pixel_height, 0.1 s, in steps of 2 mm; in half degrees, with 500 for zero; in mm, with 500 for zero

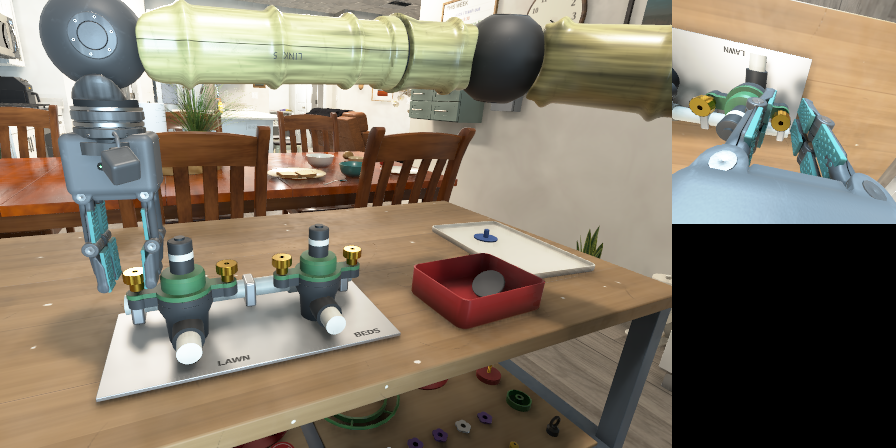R -225 185 389, 0 100 0, -96 0 -28, 31. Camera 1105, 1 31 95, 100 -4 0

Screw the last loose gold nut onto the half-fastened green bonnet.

R134265460500466500488
